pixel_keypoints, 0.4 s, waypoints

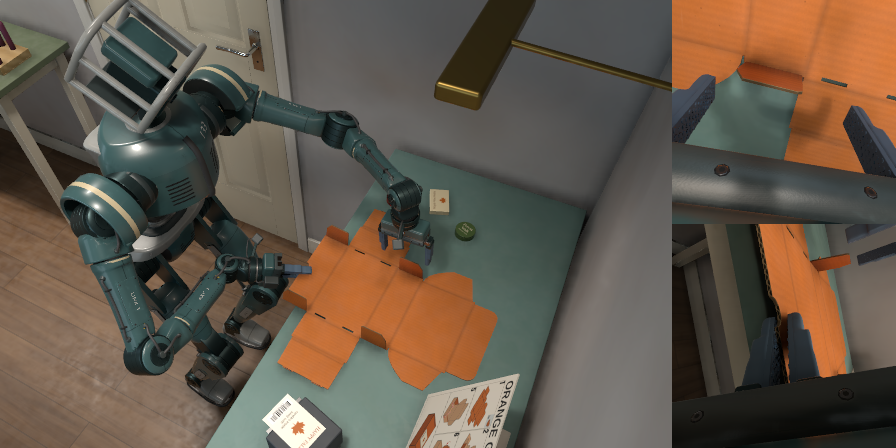R -78 127 1500, 97 6 25, 24 -50 -83, 8. L 179 72 1444, 11 66 75, -87 -30 39, 109. Base. Camera 2061, -3 -63 -78

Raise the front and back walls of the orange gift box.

R425566498469572497471567501 L568494500545527501593554499 B500500500
